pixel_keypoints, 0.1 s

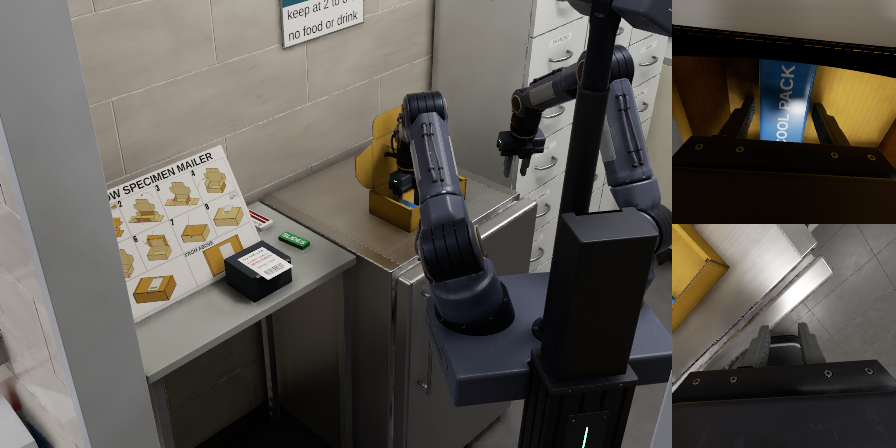R 472 -139 2042, 0 72 69, 99 -9 9, 34. L 199 -45 2141, 2 85 53, 72 -38 58, 70. Base. Camera 1122, -2 -85 -53

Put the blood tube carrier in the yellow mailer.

R684366500 L572400491 B500500500
